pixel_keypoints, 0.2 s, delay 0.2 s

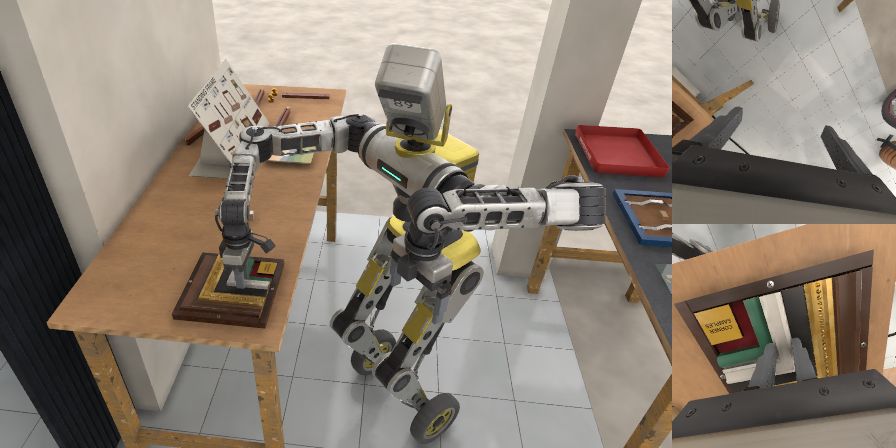R -241 143 1336, -1 82 58, -13 57 -81, 23. L 155 142 1002, -1 79 61, 57 50 -65, 110. Base. Camera 970, 1 -79 -61

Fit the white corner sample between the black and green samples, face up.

R402526500409571503403591497 B500500500
